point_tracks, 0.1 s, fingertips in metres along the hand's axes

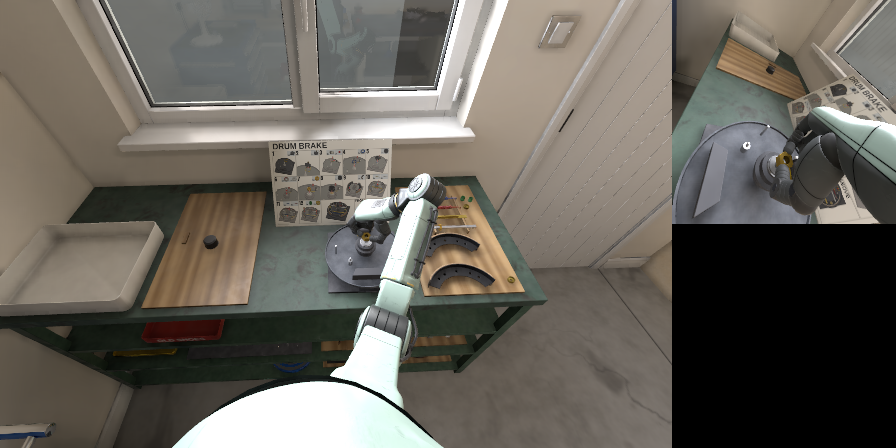R 93 42 888, -2 66 75, -88 -37 30, 9, tips 23 36 128, 24 74 130, 8 54 76, -14 52 68. Base. Head -14 48. Camera 804, 0 -67 -74
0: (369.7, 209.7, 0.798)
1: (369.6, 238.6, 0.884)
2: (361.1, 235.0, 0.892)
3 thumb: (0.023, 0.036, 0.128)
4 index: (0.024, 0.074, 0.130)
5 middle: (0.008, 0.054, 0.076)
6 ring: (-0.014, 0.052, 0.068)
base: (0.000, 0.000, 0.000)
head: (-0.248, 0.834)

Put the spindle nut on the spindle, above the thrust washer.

0: (369.6, 210.5, 0.800)
1: (368.2, 238.7, 0.888)
2: (362.3, 236.2, 0.894)
3 thumb: (0.024, 0.049, 0.123)
4 index: (0.026, 0.060, 0.123)
5 middle: (0.008, 0.053, 0.077)
